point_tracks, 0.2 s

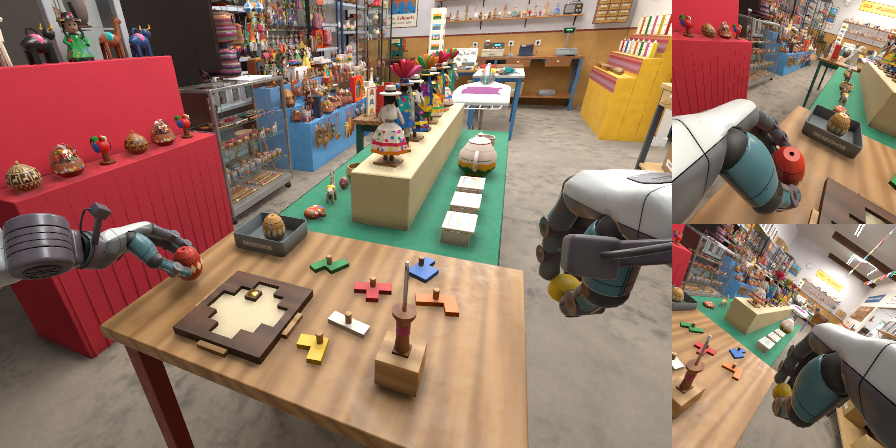R 230 58 351, 12 67 73, 18 -74 65, 18, tips 21 38 153, 33 76 154, 9 77 154. L -324 80 758, 70 50 51, 31 43 -85, 50, tips 22 -20 153, 34 -90 154, 9 -91 155. Base. Camera 470, -4 -89 -46
0: (625.8, 191.8, 0.264)
1: (572.8, 298.5, 0.339)
2: (563.3, 265.6, 0.364)
3: (0.021, 0.038, 0.153)
4: (0.033, 0.076, 0.154)
5: (0.009, 0.077, 0.154)
10: (126.4, 233.0, 0.697)
11: (181.9, 269.4, 0.728)
12: (183.7, 252.2, 0.788)
13: (0.022, -0.020, 0.153)
14: (0.034, -0.090, 0.154)
15: (0.009, -0.091, 0.155)
base: (0.000, 0.000, 0.000)

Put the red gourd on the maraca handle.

0: (626.0, 192.0, 0.264)
1: (570.9, 291.9, 0.344)
2: (565.2, 271.9, 0.359)
3: (0.021, 0.055, 0.148)
4: (0.033, 0.070, 0.152)
5: (0.009, 0.068, 0.150)
10: (132.4, 216.0, 0.670)
11: (186.8, 256.4, 0.701)
12: (190.7, 242.2, 0.749)
13: (0.022, -0.032, 0.151)
14: (0.033, -0.084, 0.154)
15: (0.009, -0.084, 0.153)
